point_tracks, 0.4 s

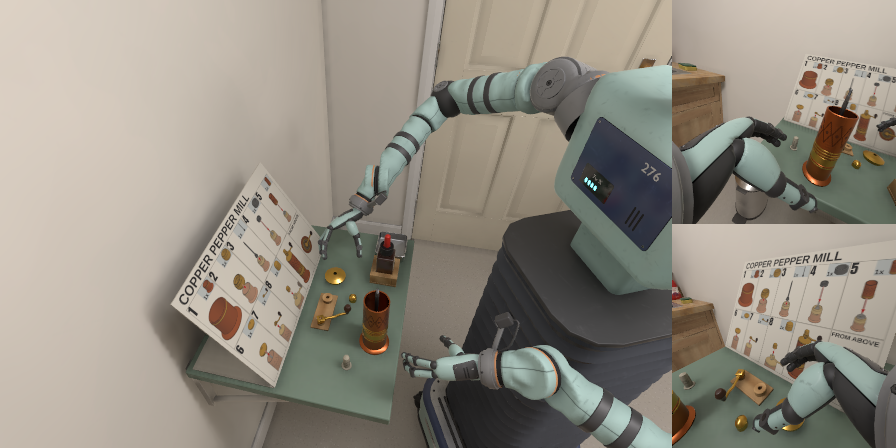R 15 73 970, 5 100 -3, -100 5 1, 70, tips 12 -2 104, 20 81 105, 6 81 105. L 174 244 775, -36 -9 93, 89 -34 31, 76, tips 12 5 105, 20 -83 105, 5 -84 105. Base. Camera 1686, -3 -71 -70
0: (338.4, 203.9, 0.974)
1: (359.6, 252.2, 0.970)
2: (322.4, 254.1, 0.971)
3: (0.012, -0.002, 0.104)
4: (0.020, 0.081, 0.105)
5: (0.006, 0.081, 0.105)
10: (465.7, 376.2, 0.664)
11: (444.5, 337.7, 0.790)
12: (404.0, 359.6, 0.761)
13: (0.012, 0.005, 0.105)
14: (0.020, -0.083, 0.105)
15: (0.005, -0.084, 0.105)
base: (0.000, 0.000, 0.000)

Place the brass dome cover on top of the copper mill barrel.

0: (332.1, 206.5, 1.042)
1: (351.6, 251.6, 1.021)
2: (316.1, 253.1, 1.022)
3: (0.013, -0.002, 0.104)
5: (0.006, 0.082, 0.105)
10: (465.4, 376.3, 0.664)
11: (444.2, 337.7, 0.791)
12: (403.7, 359.7, 0.761)
13: (0.013, 0.006, 0.104)
